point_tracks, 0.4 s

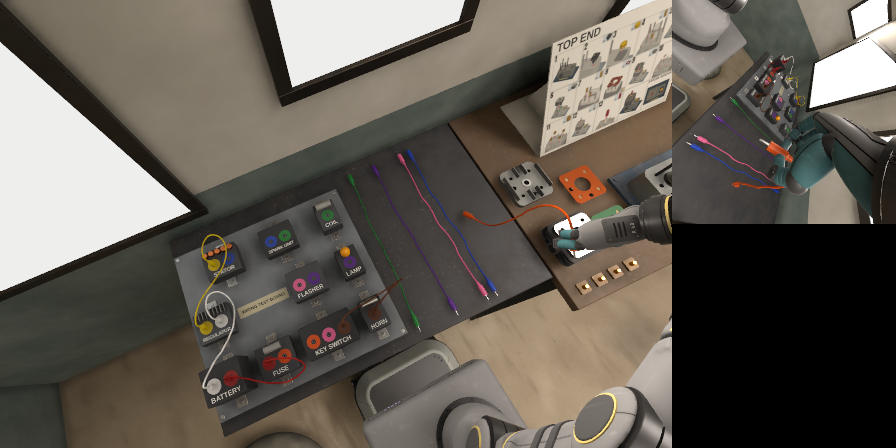R 384 23 592, 4 6 100, -98 17 3, 2, tips 15 28 90, 16 48 91, 6 38 54. Base. Camera 901, -6 -36 -93
0: (623.3, 235.2, 0.472)
1: (575.0, 236.1, 0.592)
2: (561.5, 238.3, 0.592)
3: (0.015, 0.028, 0.090)
4: (0.016, 0.048, 0.091)
5: (0.006, 0.038, 0.054)
base: (0.000, 0.000, 0.000)

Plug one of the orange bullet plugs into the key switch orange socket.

0: (590.9, 193.2, 0.489)
1: (546.9, 192.5, 0.609)
2: (535.1, 194.1, 0.609)
3: (0.015, 0.032, 0.089)
4: (0.016, 0.045, 0.090)
